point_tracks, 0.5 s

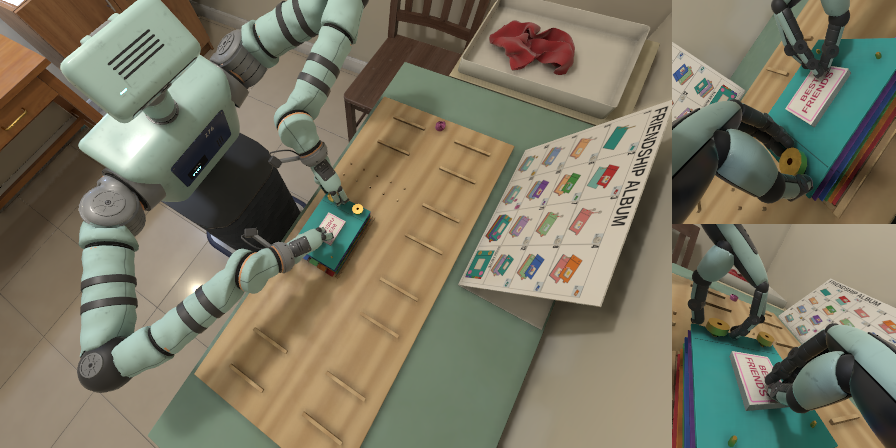R -31 27 734, 36 -8 93, 84 -41 -36, 0, tips 12 35 103, 19 42 105, 3 40 104. L -10 -70 772, 11 36 93, -67 -66 33, 32, tips 13 -17 105, 17 -61 105, 4 -61 105. Base. Camera 1551, -13 -36 -93
0: (298.0, 241.0, 0.623)
1: (318.6, 236.0, 0.738)
2: (325.5, 232.7, 0.731)
3: (0.012, 0.035, 0.103)
4: (0.019, 0.042, 0.105)
5: (0.003, 0.040, 0.104)
10: (324.2, 170.3, 0.661)
11: (324.3, 188.5, 0.781)
12: (338.1, 201.6, 0.764)
13: (0.013, -0.017, 0.105)
14: (0.017, -0.061, 0.105)
15: (0.004, -0.061, 0.105)
base: (0.000, 0.000, 0.000)

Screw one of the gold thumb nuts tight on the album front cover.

0: (298.1, 241.7, 0.625)
1: (318.5, 236.7, 0.740)
2: (325.4, 233.4, 0.733)
3: (0.012, 0.038, 0.102)
4: (0.018, 0.041, 0.105)
5: (0.003, 0.040, 0.105)
10: (323.3, 170.4, 0.659)
11: (323.6, 194.6, 0.774)
12: (338.9, 195.8, 0.767)
13: (0.013, -0.024, 0.105)
14: (0.018, -0.058, 0.105)
15: (0.004, -0.057, 0.105)
